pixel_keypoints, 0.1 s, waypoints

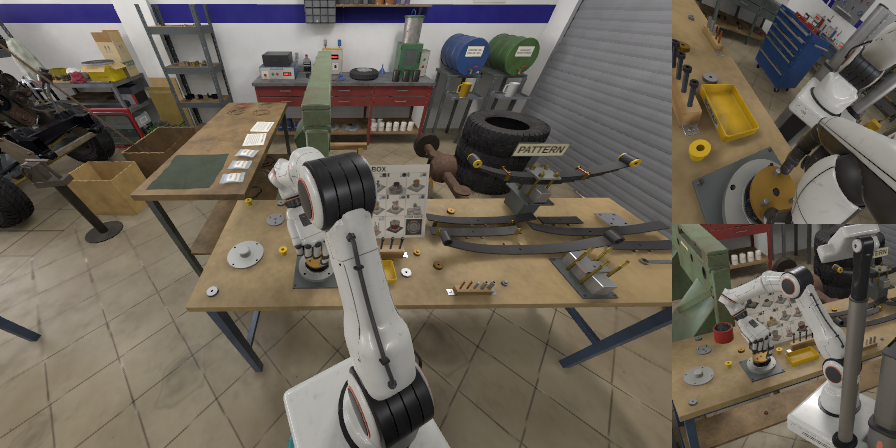R -69 107 815, 0 73 69, 52 59 -62, 32, tips 21 32 177, 22 107 178, 9 64 89, -14 61 79, -31 60 72. Base. Camera 720, 0 -73 -69

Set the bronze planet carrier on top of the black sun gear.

R478509501477539496482549507t501501499i500496499m500499510r499498508l501499504 B500500500
